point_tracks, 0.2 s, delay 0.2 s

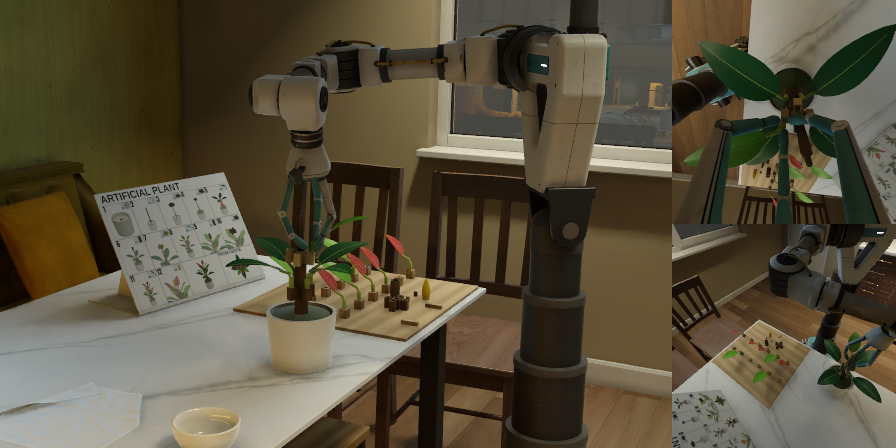R -46 37 1879, 3 91 41, -72 -26 64, 14, tips 0 -13 200, 12 7 199, -11 6 199. Base. Camera 698, 1 -98 -22
0: (308.3, 184.4, 1.830)
1: (317.2, 244.4, 1.868)
2: (305.0, 239.6, 1.890)
3: (0.000, -0.013, 0.200)
4: (0.012, 0.007, 0.199)
5: (-0.011, 0.006, 0.199)
base: (0.000, 0.000, 0.000)

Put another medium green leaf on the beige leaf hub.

0: (307.4, 180.5, 1.826)
1: (316.6, 240.8, 1.863)
2: (303.8, 235.8, 1.886)
5: (-0.012, 0.006, 0.199)
